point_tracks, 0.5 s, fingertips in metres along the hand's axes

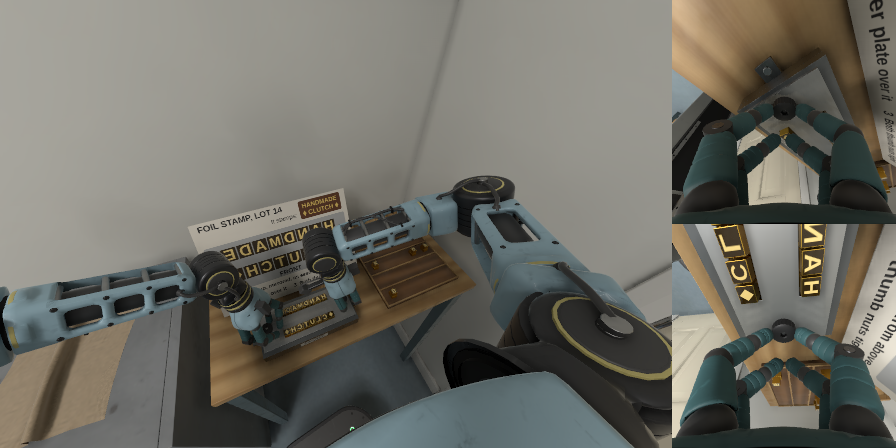R 32 187 593, 27 62 74, -30 -68 68, 21, tips 18 -19 131, 19 18 131, -19 9 128, -19 -8 128. L -154 248 534, 27 72 63, 22 -69 69, 21, tips 19 19 131, 19 -18 131, -19 -11 129, -19 9 128. Base. Head -28 45. Camera 1459, 0 -71 -71
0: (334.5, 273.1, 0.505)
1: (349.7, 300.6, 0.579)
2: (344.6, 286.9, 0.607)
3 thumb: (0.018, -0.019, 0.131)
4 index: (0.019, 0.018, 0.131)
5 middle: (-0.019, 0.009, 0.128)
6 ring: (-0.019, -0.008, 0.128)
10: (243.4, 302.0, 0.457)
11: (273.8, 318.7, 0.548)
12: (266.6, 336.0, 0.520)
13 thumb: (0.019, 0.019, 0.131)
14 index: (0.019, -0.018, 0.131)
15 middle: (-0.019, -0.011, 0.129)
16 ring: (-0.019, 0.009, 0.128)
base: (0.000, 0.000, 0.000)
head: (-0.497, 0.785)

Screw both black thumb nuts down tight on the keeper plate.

0: (337.8, 265.7, 0.519)
1: (341.1, 303.1, 0.575)
2: (349.1, 297.7, 0.586)
3 thumb: (0.018, -0.015, 0.130)
4 index: (0.019, 0.011, 0.129)
5 middle: (-0.019, 0.013, 0.129)
6 ring: (-0.019, -0.012, 0.129)
10: (253.7, 295.8, 0.467)
11: (269.5, 332.6, 0.525)
12: (257.9, 333.6, 0.523)
13 thumb: (0.019, 0.012, 0.128)
14 index: (0.019, -0.008, 0.127)
15 middle: (-0.019, -0.009, 0.128)
16 ring: (-0.019, 0.008, 0.128)
